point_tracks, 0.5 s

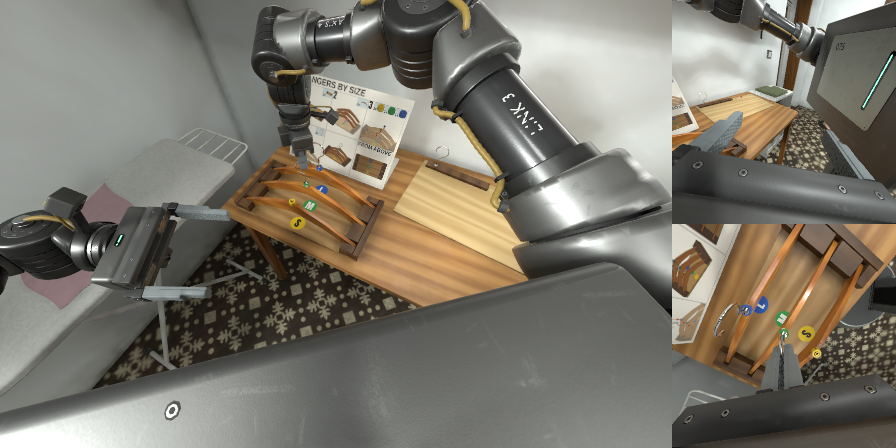R -92 -168 622, 0 54 84, 32 80 -51, 3. L -183 38 329, 99 5 11, 1 87 -48, 110. Base. Camera 645, 0 -54 -84
0: (295.7, 123.0, 0.521)
1: (301.0, 159.9, 0.627)
2: (303.1, 165.3, 0.616)
10: (120.3, 246.0, 0.315)
11: (197.6, 294.8, 0.297)
12: (220.8, 211.6, 0.360)
base: (0.000, 0.000, 0.000)

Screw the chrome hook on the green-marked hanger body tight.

0: (295.9, 123.5, 0.522)
1: (304.9, 161.1, 0.627)
2: (299.4, 164.6, 0.619)
10: (120.6, 245.9, 0.315)
11: (197.9, 294.7, 0.297)
12: (221.0, 211.6, 0.361)
